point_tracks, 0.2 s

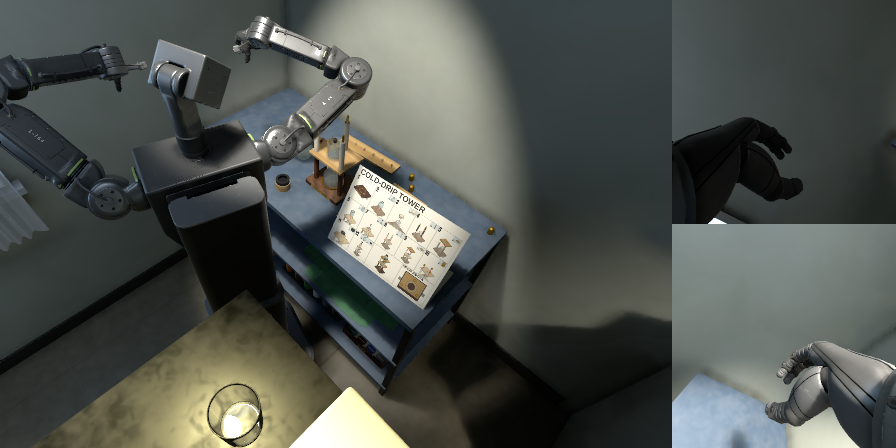R -306 -560 1322, -22 38 90, -47 -85 24, 32, tips 12 17 104, 20 61 105, 5 61 106, -8 34 56, -18 33 50. L -658 -421 1186, -24 39 89, 56 80 -20, 33, tips 12 -17 105, 20 -62 106, 6 -62 105, -9 -34 55, -18 -33 50. Base. Camera 1952, 4 -63 -78
0: (243.4, 24.4, 1.215)
1: (246.0, 60.2, 1.316)
2: (239.6, 48.5, 1.329)
3: (0.012, 0.017, 0.104)
4: (0.020, 0.061, 0.105)
5: (0.005, 0.061, 0.106)
6: (-0.008, 0.034, 0.056)
7: (-0.018, 0.033, 0.050)
10: (103.2, 50.3, 1.080)
11: (118.1, 88.1, 1.181)
12: (110.2, 75.1, 1.192)
13: (0.012, -0.017, 0.105)
14: (0.020, -0.062, 0.106)
15: (0.006, -0.062, 0.105)
16: (-0.009, -0.034, 0.055)
17: (-0.018, -0.033, 0.050)
base: (0.000, 0.000, 0.000)

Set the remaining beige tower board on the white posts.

0: (262.6, 32.9, 1.271)
1: (259.8, 67.2, 1.367)
2: (255.1, 55.6, 1.381)
3: (0.013, 0.017, 0.104)
4: (0.019, 0.061, 0.105)
5: (0.005, 0.062, 0.106)
7: (-0.018, 0.033, 0.049)
10: (103.3, 50.3, 1.080)
11: (118.2, 88.0, 1.181)
12: (110.3, 75.1, 1.192)
13: (0.012, -0.016, 0.105)
16: (-0.009, -0.034, 0.054)
17: (-0.017, -0.033, 0.050)
base: (0.000, 0.000, 0.001)
